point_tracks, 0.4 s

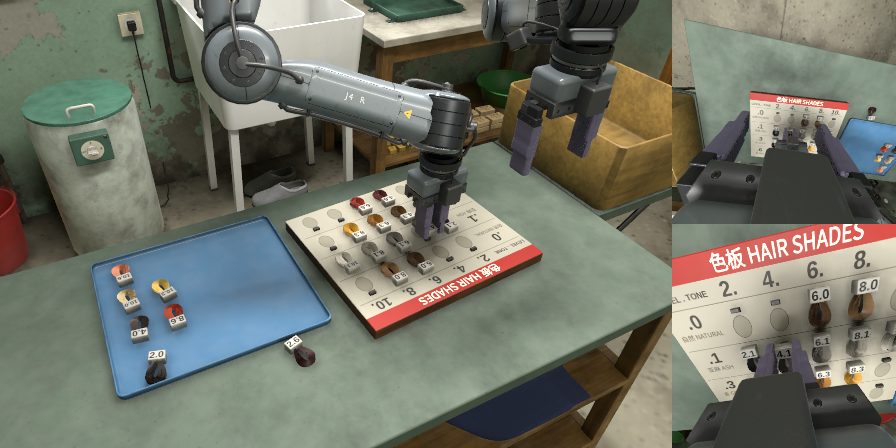R 168 5 968, -1 78 62, -86 31 -40, 23. L 290 -94 730, -1 78 62, -90 27 -35, 94. Base. Camera 1461, 1 -78 -62
0: (437.5, 169.2, 0.894)
1: (438.1, 222.2, 0.977)
2: (419.1, 229.5, 0.960)
10: (574.9, 67.8, 0.655)
11: (516.8, 163.0, 0.710)
12: (580.5, 143.8, 0.750)
base: (0.000, 0.000, 0.000)

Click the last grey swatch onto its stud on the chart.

0: (435.3, 176.0, 0.903)
1: (431.1, 229.9, 0.981)
2: (422.3, 233.3, 0.973)
10: (574.9, 67.9, 0.656)
11: (516.8, 162.9, 0.710)
12: (580.5, 143.8, 0.751)
